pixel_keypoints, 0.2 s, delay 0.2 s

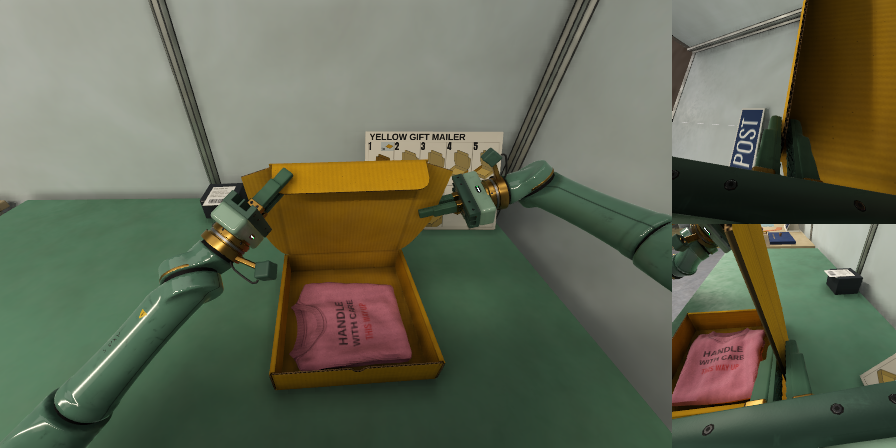R 188 -30 555, -94 23 25, -2 -77 63, 6. L -85 -75 433, 60 -76 25, -5 28 96, 8. Base. Head 0 38. Camera 527, 0 -79 -61

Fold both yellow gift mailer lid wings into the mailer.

R646456501587486497585469505 L403518560451438524448431512 B500500500
